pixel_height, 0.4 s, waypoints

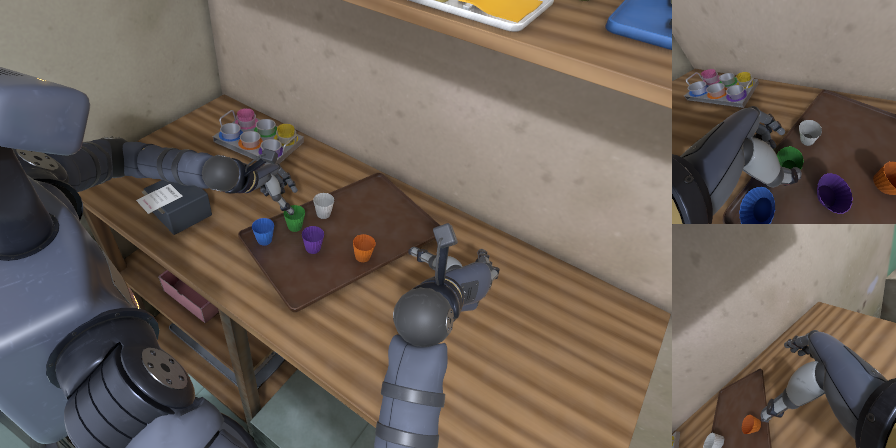R 208 596 517, -12 47 88, 99 14 6, 96, tips 15 -12 123, 21 106 124, 4 106 125, -13 107 122, -28 104 102. L -80 768 833, 57 82 -3, -5 -1 -100, 40, tips 15 -9 125, 15 -84 126, 6 -43 74, -10 -41 66, -22 -39 59. Base. Camera 863, 2 71 70, 100 -3 0

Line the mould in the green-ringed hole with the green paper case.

R448254267 L292200095501502499501t500500500i500500500m500500500r500500500l500500500 B500500500
